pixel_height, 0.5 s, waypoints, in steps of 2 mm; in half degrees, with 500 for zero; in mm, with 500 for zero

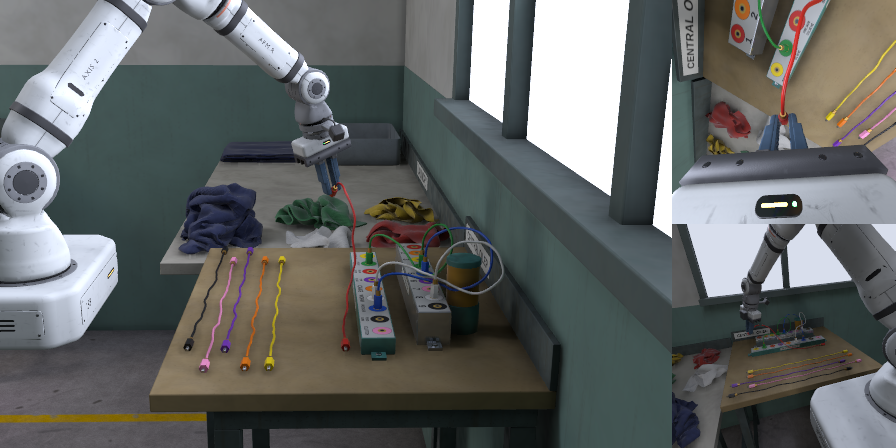R -8 382 1659, 21 95 21, -81 29 -51, 13. Camera 1420, 0 27 96, 100 0 0

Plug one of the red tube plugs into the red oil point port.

R358201515448481466487
